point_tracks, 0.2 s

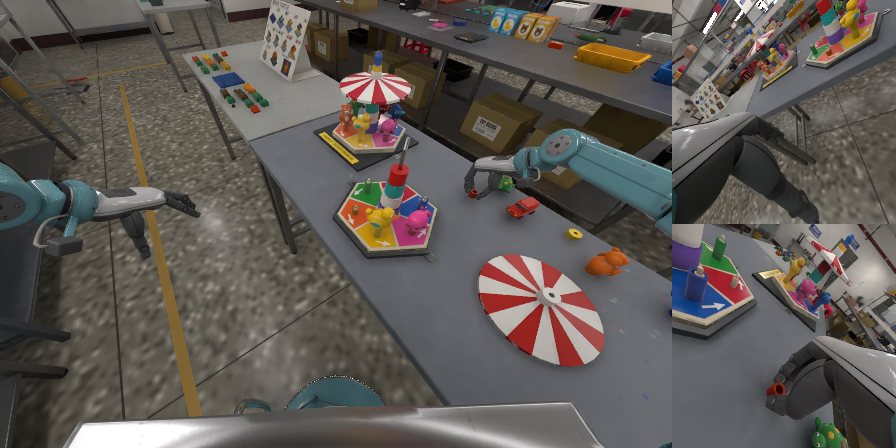R 400 -96 652, 0 61 79, -48 -70 53, 15, tips 15 26 125, 21 59 125, 4 55 126. L -342 15 464, 0 61 79, -47 70 -53, 96, tips 15 12 123, 21 -106 124, 4 -106 125. Base. Camera 486, 0 -61 -79
0: (496.2, 154.8, 0.557)
1: (477.5, 193.7, 0.642)
2: (467.7, 186.2, 0.661)
3: (0.015, 0.026, 0.125)
4: (0.021, 0.059, 0.125)
5: (0.004, 0.055, 0.126)
10: (126.8, 188.0, 0.369)
11: (144.0, 252.0, 0.433)
12: (192.5, 211.4, 0.495)
13: (0.015, 0.012, 0.123)
14: (0.021, -0.106, 0.124)
15: (0.004, -0.106, 0.125)
base: (0.000, 0.000, 0.000)

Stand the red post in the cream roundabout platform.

0: (488.7, 147.8, 0.542)
1: (468.5, 186.9, 0.632)
2: (462.8, 182.7, 0.642)
3: (0.015, 0.034, 0.123)
4: (0.021, 0.056, 0.124)
5: (0.004, 0.056, 0.125)
10: (126.7, 188.0, 0.369)
11: (143.9, 252.0, 0.433)
12: (192.4, 211.4, 0.495)
